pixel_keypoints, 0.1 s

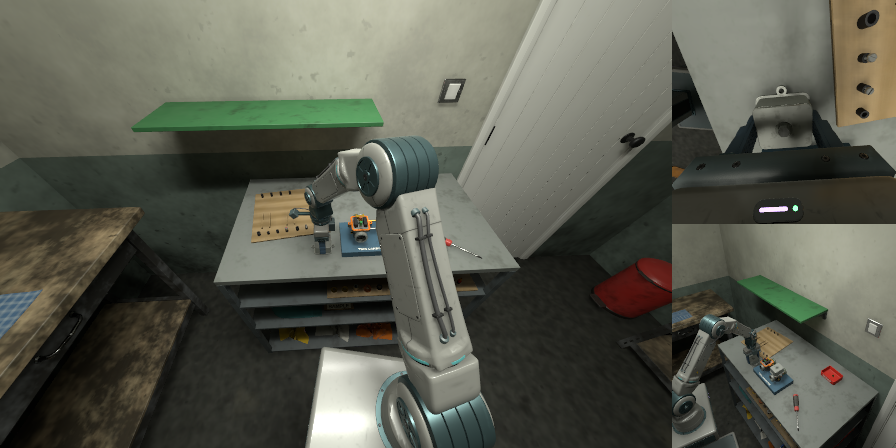R -49 69 819, 0 70 72, -5 -72 70, 65. Camera 672, 0 -69 -72

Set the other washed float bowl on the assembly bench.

R484493503486540507486516498
